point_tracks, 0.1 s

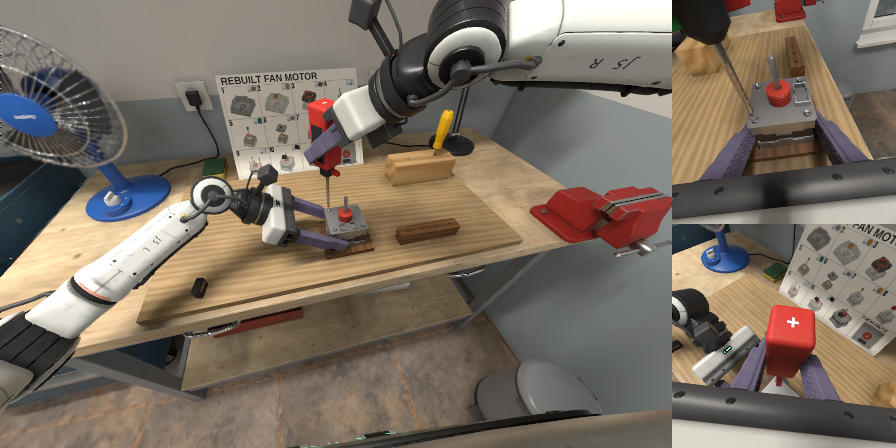R -27 -137 415, -54 11 83, 68 -53 51, 42. L 0 13 517, 81 24 53, 23 70 -67, 82. Base. Camera 1331, 0 -69 -72
0: (362.3, 116.4, 0.315)
1: (308.3, 155.3, 0.399)
2: (332.1, 143.4, 0.431)
10: (286.9, 215.3, 0.454)
11: (340.6, 245.8, 0.482)
12: (330.4, 213.9, 0.551)
base: (0.000, 0.000, 0.000)

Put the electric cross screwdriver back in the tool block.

0: (365.8, 104.0, 0.307)
1: (312.5, 145.0, 0.395)
2: (333.0, 135.5, 0.420)
10: (286.9, 215.3, 0.453)
11: (340.1, 243.7, 0.486)
12: (330.8, 215.2, 0.548)
